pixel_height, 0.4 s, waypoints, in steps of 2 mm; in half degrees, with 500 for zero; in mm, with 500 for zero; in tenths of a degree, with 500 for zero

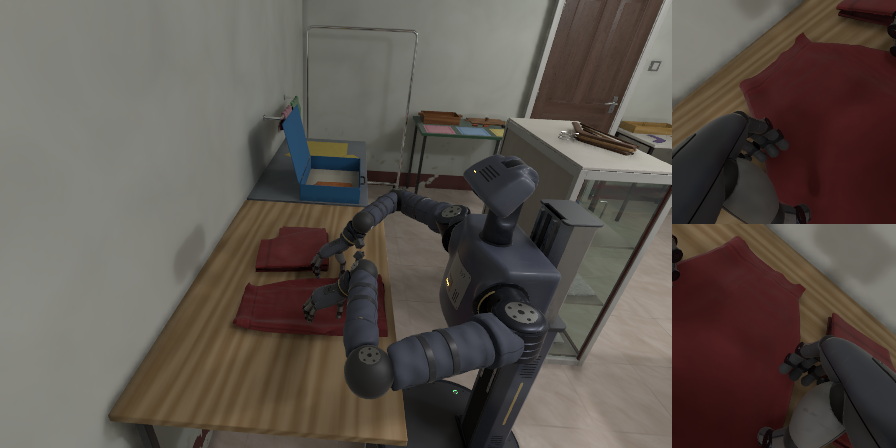R 9 772 999, 0 100 -8, -100 0 -2, 62, tips 15 8 124, 21 85 125, 4 86 125, -12 86 121, -28 88 109. L -2 774 808, 1 100 9, 99 0 -12, 62, tips 15 -8 124, 21 -85 125, 4 -85 125, -12 -86 121, -28 -88 109. Base. Camera 1607, 2 50 87, 100 -4 0

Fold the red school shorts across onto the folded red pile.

R328281401500500501499t500500500i500500500m500500500r500500500 L324320400500500500499t500500500i500500500m500500500r500500500l500500500 B500500500
